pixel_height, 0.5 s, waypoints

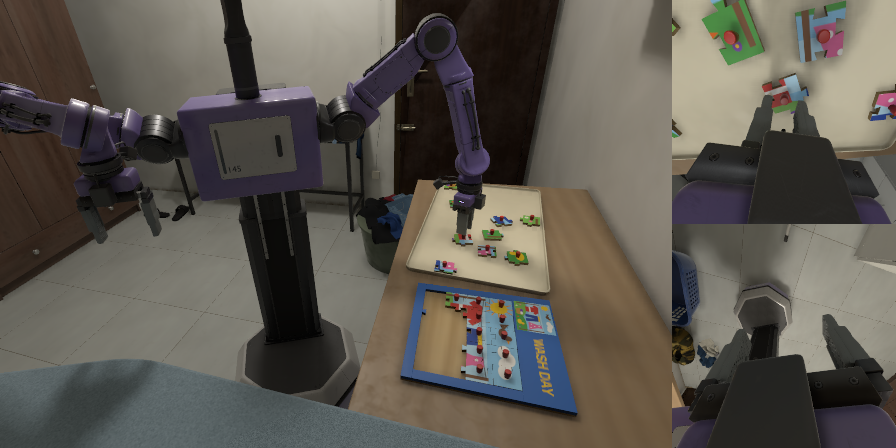R -435 354 629, 0 100 0, -99 0 -15, 94. L 346 598 965, 0 100 0, -62 0 -78, 30. Base. Camera 649, -3 50 86, 100 7 0

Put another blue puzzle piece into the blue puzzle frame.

R128231295 L463233028500500500500 B500500500
